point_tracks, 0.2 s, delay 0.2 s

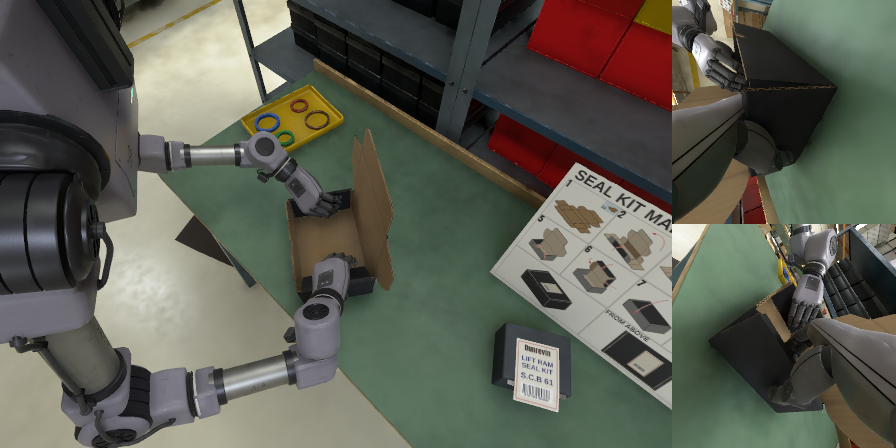R 11 132 850, 42 23 88, -26 -90 36, 43, tips 16 20 124, 23 78 125, 5 79 125, -13 75 121, -34 75 110. L -14 -48 984, 73 16 66, -24 -85 46, 4, tips 12 -37 123, 21 -55 124, 5 -56 124, -12 -55 121, -30 -54 109. Base. Camera 841, -6 -52 -85
0: (314.8, 276.2, 0.745)
1: (343.5, 295.9, 0.838)
2: (336.1, 268.9, 0.861)
3: (0.016, 0.020, 0.124)
4: (0.023, 0.078, 0.125)
5: (0.005, 0.079, 0.125)
6: (-0.013, 0.075, 0.121)
7: (-0.034, 0.075, 0.110)
10: (292.1, 194.9, 0.905)
11: (328.7, 200.6, 0.989)
12: (330.8, 208.2, 0.978)
13: (0.012, -0.037, 0.123)
14: (0.021, -0.055, 0.124)
15: (0.005, -0.056, 0.124)
16: (-0.012, -0.055, 0.121)
17: (-0.030, -0.054, 0.109)
base: (0.000, 0.000, 0.000)

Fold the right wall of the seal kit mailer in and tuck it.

0: (306.6, 276.9, 0.766)
1: (346.2, 295.5, 0.841)
2: (341.2, 274.4, 0.865)
3: (0.016, 0.028, 0.123)
4: (0.022, 0.070, 0.125)
5: (0.005, 0.074, 0.125)
6: (-0.013, 0.070, 0.121)
7: (-0.033, 0.071, 0.110)
10: (291.7, 196.8, 0.912)
11: (328.7, 202.8, 0.994)
12: (330.4, 209.2, 0.985)
13: (0.019, -0.068, 0.108)
14: (0.020, -0.041, 0.118)
15: (0.005, -0.050, 0.121)
16: (-0.012, -0.050, 0.120)
17: (-0.030, -0.052, 0.108)
